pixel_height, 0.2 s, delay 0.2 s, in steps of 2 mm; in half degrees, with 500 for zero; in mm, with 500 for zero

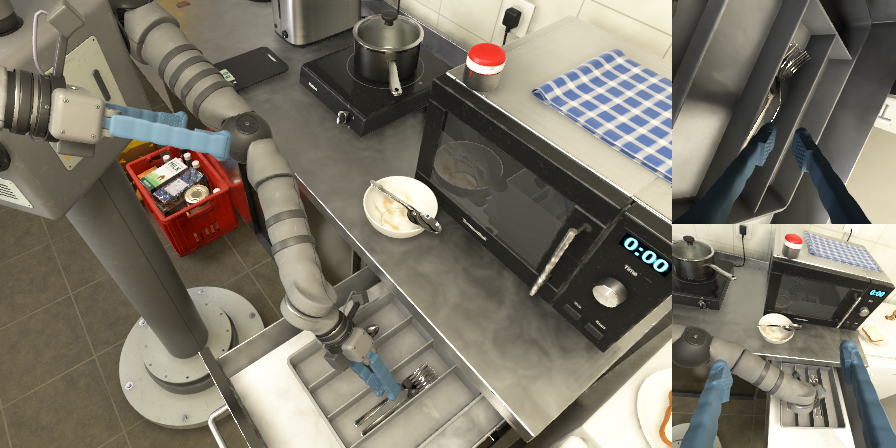R -178 377 442, 76 54 37, 60 -36 -71, 124. L 91 877 289, 57 75 -35, 62 -67 -42, 20. Camera 1660, -1 79 62, 100 1 0

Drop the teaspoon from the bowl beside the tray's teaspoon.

L380375415500500500500
